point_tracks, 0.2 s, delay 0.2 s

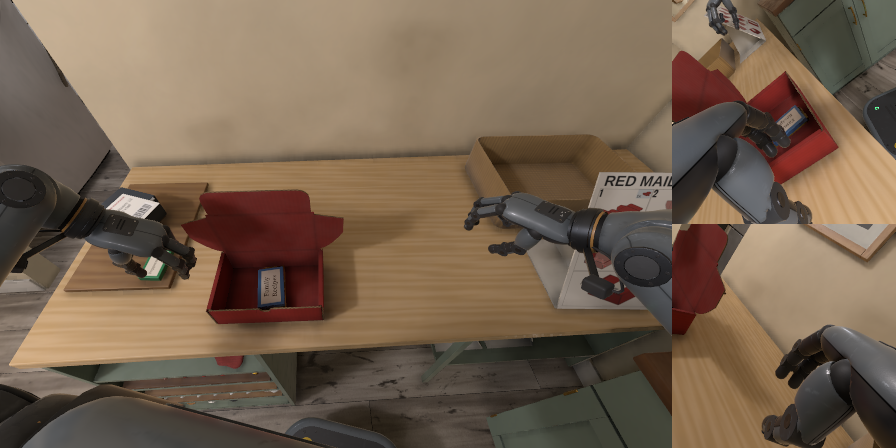R 276 21 529, -25 38 89, -59 -79 17, 41, tips 17 18 123, 26 76 124, 6 76 124, -13 40 67. L -324 87 535, 0 63 77, -100 6 -5, 65, tips 16 -6 124, 27 -87 125, 6 -88 125, -13 -40 66. Base. Head 12 50. Camera 1408, 0 -64 -77
0: (541.5, 206.4, 0.422)
1: (495.1, 247.6, 0.524)
2: (472.6, 221.1, 0.535)
3: (0.017, 0.018, 0.123)
4: (0.026, 0.076, 0.124)
5: (0.006, 0.076, 0.124)
6: (-0.013, 0.040, 0.067)
10: (125.5, 230.1, 0.442)
11: (138.4, 271.1, 0.532)
12: (185.2, 267.7, 0.537)
13: (0.016, -0.006, 0.124)
14: (0.027, -0.087, 0.125)
15: (0.006, -0.088, 0.125)
16: (-0.013, -0.040, 0.066)
base: (0.000, 0.000, 0.000)
head: (0.207, 0.873)

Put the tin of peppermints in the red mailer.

0: (541.2, 206.3, 0.423)
1: (495.0, 247.5, 0.525)
2: (472.5, 221.1, 0.535)
4: (0.027, 0.076, 0.124)
10: (103.8, 222.6, 0.480)
11: (118.8, 261.3, 0.572)
12: (163.1, 260.4, 0.573)
13: (0.016, -0.005, 0.124)
14: (0.027, -0.089, 0.125)
15: (0.006, -0.089, 0.125)
